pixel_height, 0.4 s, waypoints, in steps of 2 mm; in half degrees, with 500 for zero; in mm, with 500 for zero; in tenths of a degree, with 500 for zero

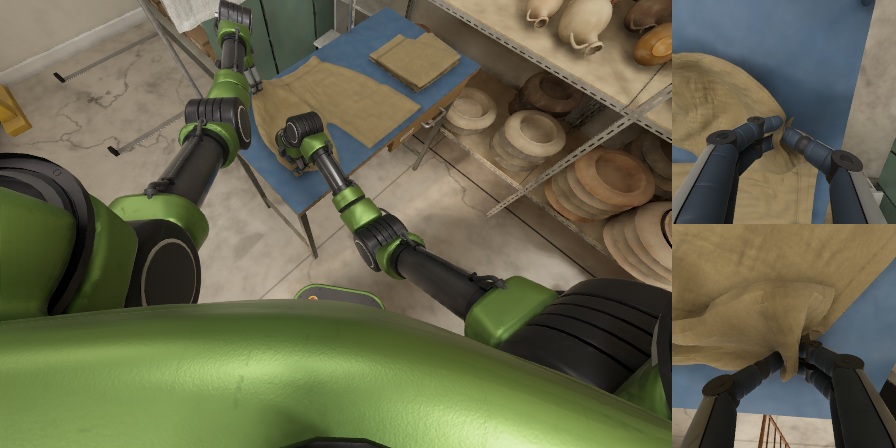R -137 732 489, 0 100 0, 81 0 -58, 0, tips 0 -7 141, 12 10 144, -12 10 144. L -285 645 748, 7 100 -7, -62 10 78, 0, tips 0 6 141, 12 -10 145, -12 -11 145. Base. Camera 1549, 0 94 35, 100 0 0

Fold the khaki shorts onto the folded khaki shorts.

R294165407500500500499t500513494i500487494m500487495 L253087452t500486493i500516493m500516493 B500500500
